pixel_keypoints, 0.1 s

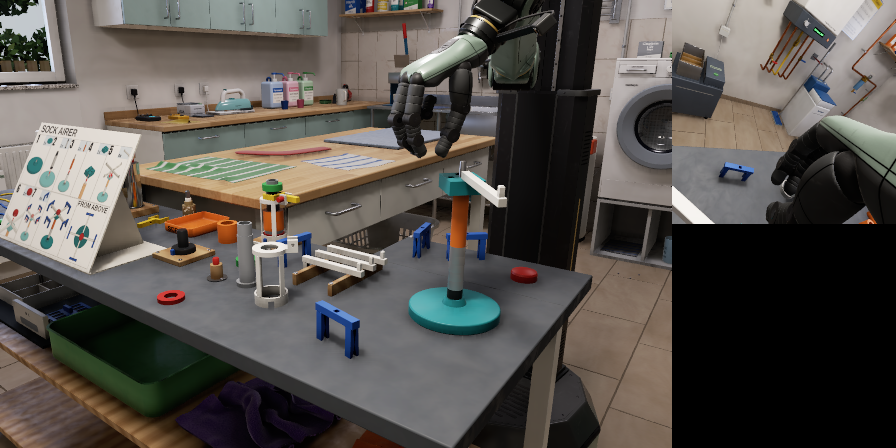R 140 -118 800, -6 97 25, -97 1 -26, 19, tips 19 37 148, 31 75 150, 8 75 149, -14 49 78. Base. Camera 402, 0 -96 -28

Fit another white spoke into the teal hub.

R567275522570397522549397520t500500500m500501500r500500501 B500500500
